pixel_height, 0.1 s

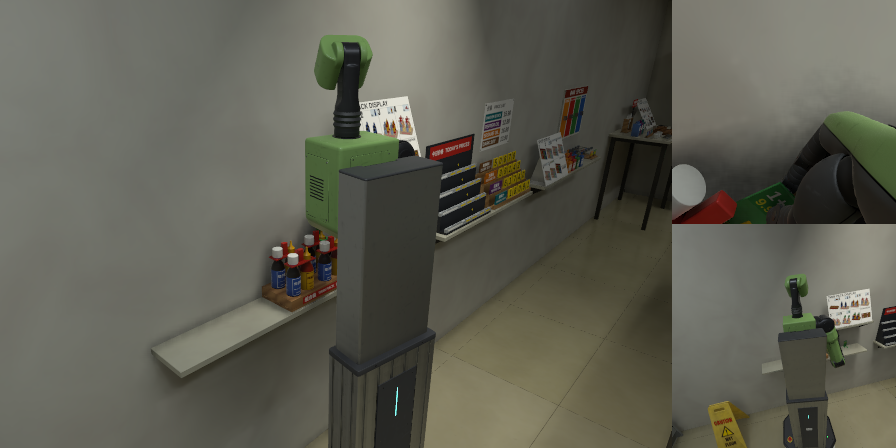R -43 621 1659, 0 89 46, -68 -34 65, 0, tips 16 39 124, 16 57 125, 6 45 63, -10 43 55. Base. Camera 844, 1 36 93, 100 -2 0

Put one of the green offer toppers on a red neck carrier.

R320220221500500500511t500488500i499511500m500497504r500499505 B500500500
